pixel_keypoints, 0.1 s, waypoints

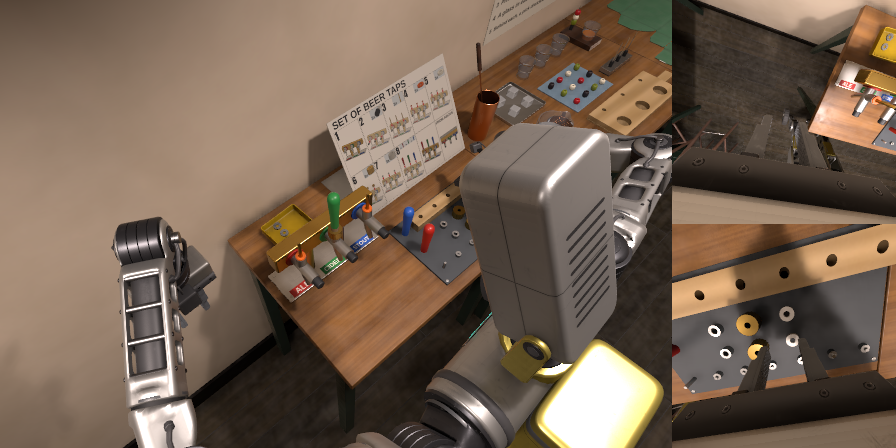R 396 -59 1238, 2 57 82, 76 -54 35, 40. L -237 143 758, 3 57 82, 72 -59 38, 34. Base. Camera 1052, -3 -57 -82

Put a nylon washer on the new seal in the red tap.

R661429515642479513656462513 L333577500369613500342644500
